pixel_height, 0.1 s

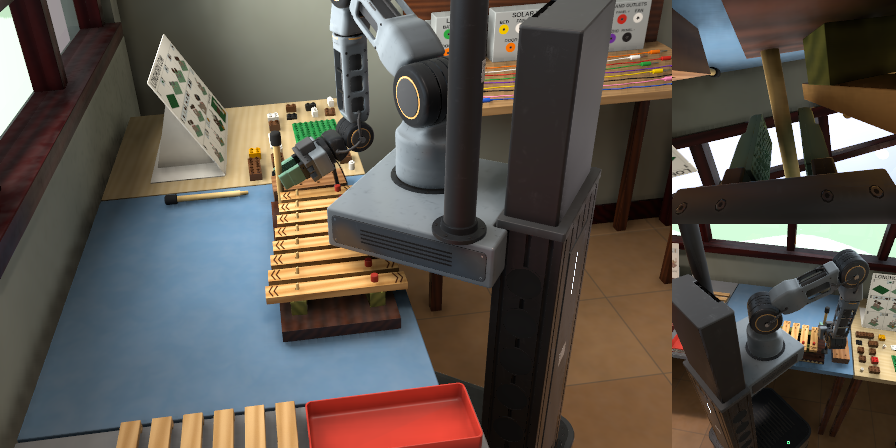R -153 708 1391, -86 37 -34, 37 0 -93, 29. Base. Camera 805, -3 52 86, 100 5 0

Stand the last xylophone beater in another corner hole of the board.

R283175097500500500501 B500500500
